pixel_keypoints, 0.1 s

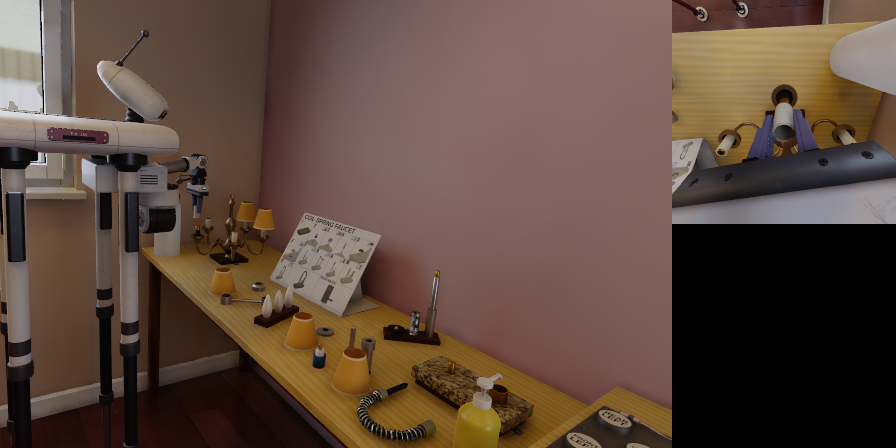R -642 -65 2038, -10 98 20, -74 -20 64, 26. Base. Camera 637, 9 -98 -19

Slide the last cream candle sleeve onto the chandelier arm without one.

R362440501363480503359478499 B500500500
